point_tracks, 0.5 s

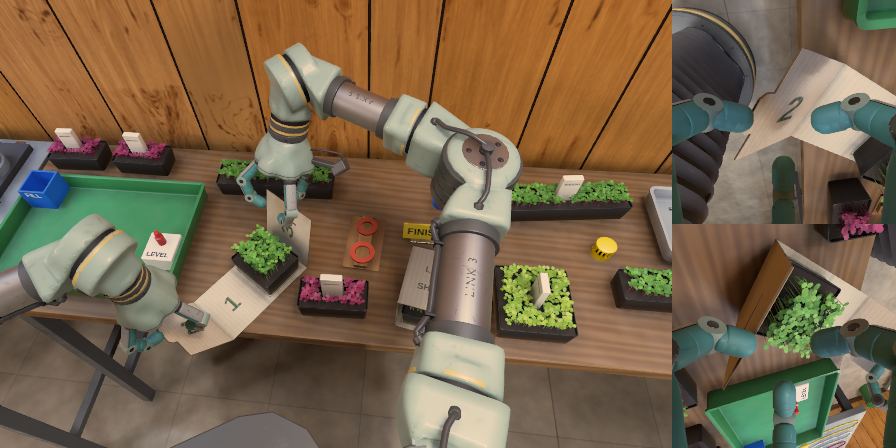R -100 -23 792, -18 76 62, -64 39 -66, 42, tips 0 -30 132, 25 14 133, -25 15 133. L -256 159 738, 11 52 85, -32 -79 52, 44, tips 0 29 132, 27 -16 132, -25 -15 132. Base. Camera 759, -5 -58 -82
0: (284.8, 149.5, 0.717)
1: (289.4, 202.9, 0.813)
2: (263.4, 216.4, 0.771)
3: (0.000, -0.030, 0.132)
4: (0.025, 0.014, 0.133)
5: (-0.025, 0.015, 0.133)
10: (140.1, 292.8, 0.636)
11: (172.3, 304.6, 0.754)
12: (177.9, 340.4, 0.721)
13: (0.000, 0.029, 0.132)
14: (0.027, -0.016, 0.132)
15: (-0.025, -0.015, 0.132)
base: (0.000, 0.000, 0.000)

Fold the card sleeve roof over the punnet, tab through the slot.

0: (285.9, 151.9, 0.723)
1: (290.6, 204.9, 0.819)
2: (263.4, 218.8, 0.775)
3: (0.000, -0.034, 0.136)
4: (0.025, 0.014, 0.132)
5: (-0.026, 0.014, 0.133)
10: (174.7, 248.4, 0.643)
11: (199.2, 270.9, 0.759)
12: (205.2, 301.5, 0.727)
14: (0.020, -0.011, 0.131)
15: (-0.025, -0.014, 0.133)
